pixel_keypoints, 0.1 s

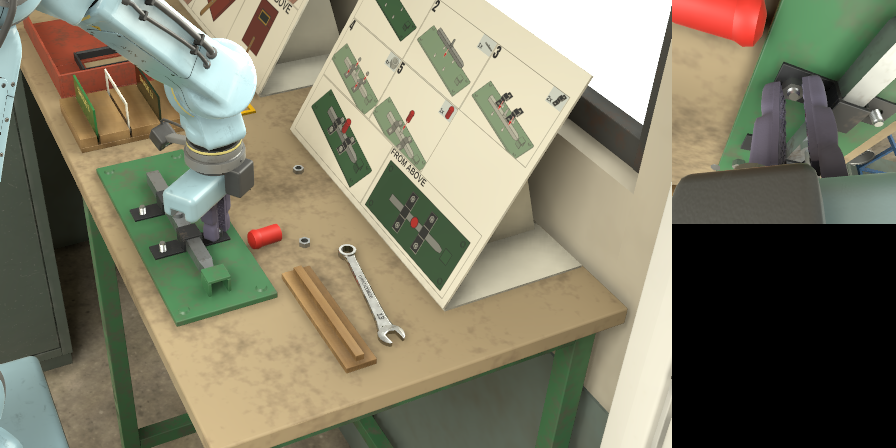R -140 -2 1203, -2 80 60, -47 52 -71, 12. Camera 1667, 2 -80 -60

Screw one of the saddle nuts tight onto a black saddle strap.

R380371499392493493377502505
